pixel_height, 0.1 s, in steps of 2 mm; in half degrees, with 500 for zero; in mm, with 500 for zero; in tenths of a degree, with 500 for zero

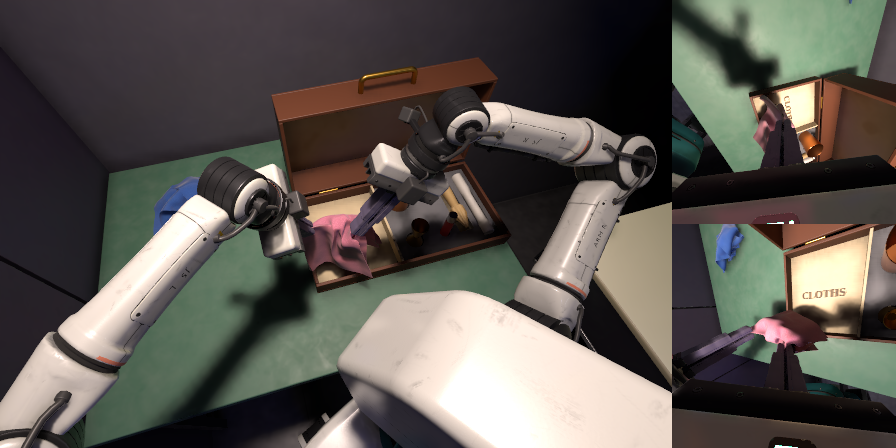R 40 537 327, -49 86 -15, 86 50 3, 2. L -59 541 326, 22 91 35, -26 -29 92, 3. Base. Camera 1584, 0 85 53, 100 1 0

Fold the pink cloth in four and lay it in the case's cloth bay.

R375219522506489501498 L322227521503487493497 B500500500
